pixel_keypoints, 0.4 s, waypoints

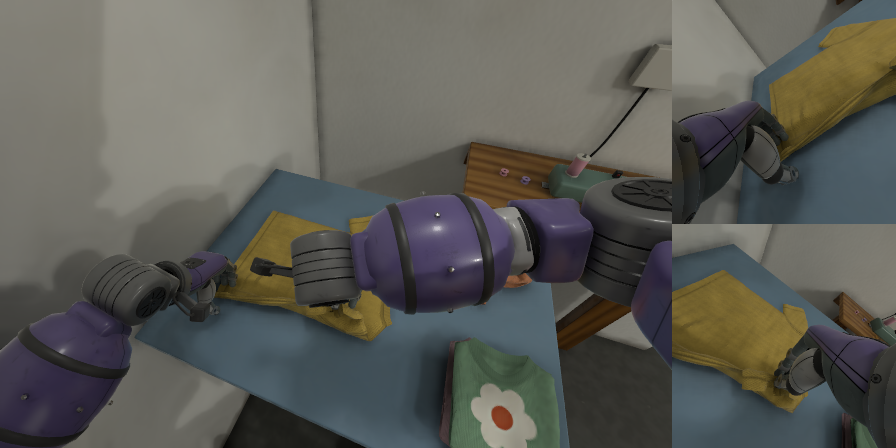R 2 129 516, -5 76 65, 36 -59 72, 0, tips 15 38 124, 21 50 126, 6 50 125, -12 47 122. L -221 137 576, 0 67 74, -19 73 -66, 45, tips 15 -17 124, 21 -76 125, 4 -77 125, -13 -77 122. Base. Head 8 48. Camera 544, 0 -67 -74

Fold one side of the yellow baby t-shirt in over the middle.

R504538498498616500502603500t506544474i497475486m498488493r500500500 L368555514380631509395584515t499501499i500500500m499500501r500500500 B500500500 E501500
